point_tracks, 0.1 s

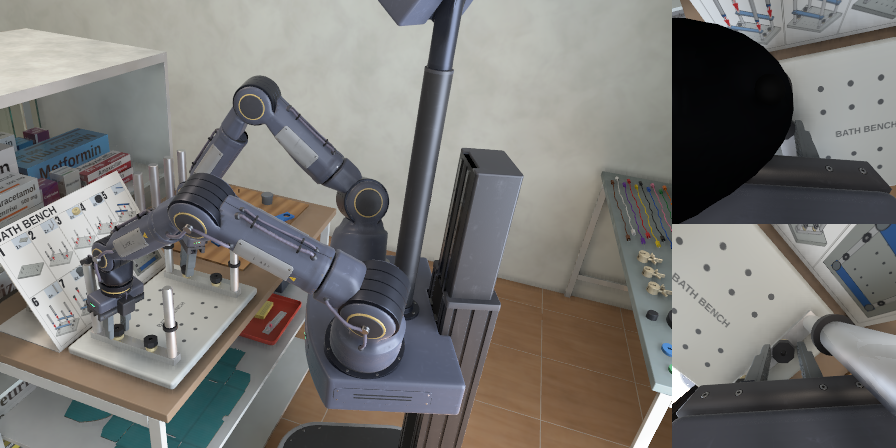R -404 118 1471, -20 89 40, -51 -44 74, 37. L -498 238 1234, -20 82 53, 58 -34 74, 29. Base. Camera 1618, 8 -88 -47
0: (189.8, 227.2, 1.422)
1: (189.2, 272.0, 1.450)
2: (182.7, 261.4, 1.491)
10: (115.1, 287.7, 1.170)
11: (125.5, 322.6, 1.252)
12: (106.7, 333.0, 1.216)
base: (0.000, 0.000, 0.000)

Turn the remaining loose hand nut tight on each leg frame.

0: (189.9, 227.3, 1.422)
1: (188.3, 270.8, 1.454)
2: (183.7, 262.6, 1.487)
10: (115.2, 287.6, 1.170)
11: (124.6, 323.2, 1.250)
12: (108.0, 332.3, 1.219)
